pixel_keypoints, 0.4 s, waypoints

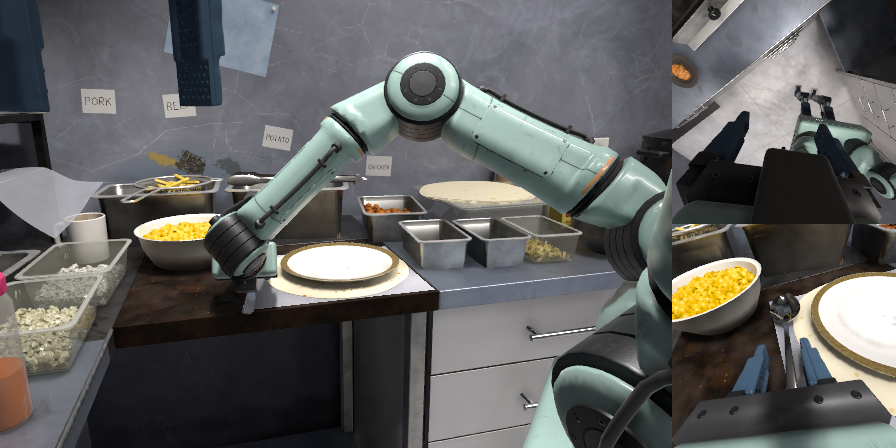R -147 82 848, -8 25 96, 99 -4 10, 44. L -111 -73 257, 1 97 25, 53 -22 82, 94. Camera 1214, -2 -97 -25

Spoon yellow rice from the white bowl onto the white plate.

R408554496399573499433570496 L257063500
